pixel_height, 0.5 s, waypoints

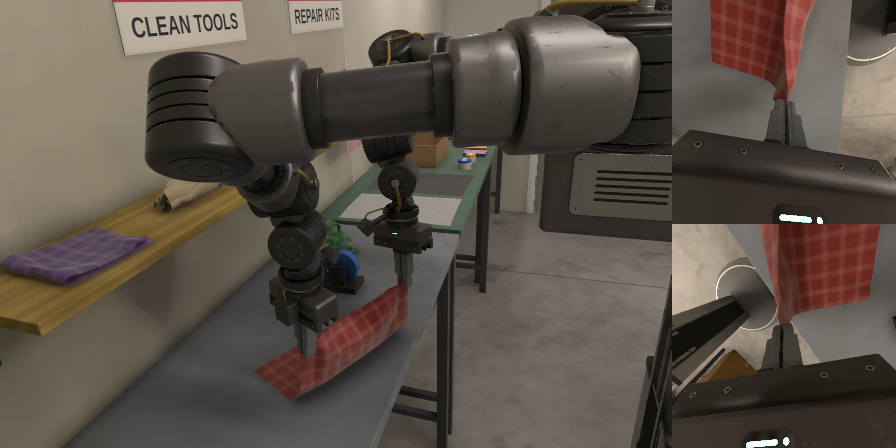R 101 497 878, 2 99 -12, -72 9 69, 2. L -86 497 680, -5 99 9, 72 10 -69, 2. Base. Camera 637, -3 38 92, 100 8 0

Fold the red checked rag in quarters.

R407284132499500500498 L309352132498500498498 B500500500
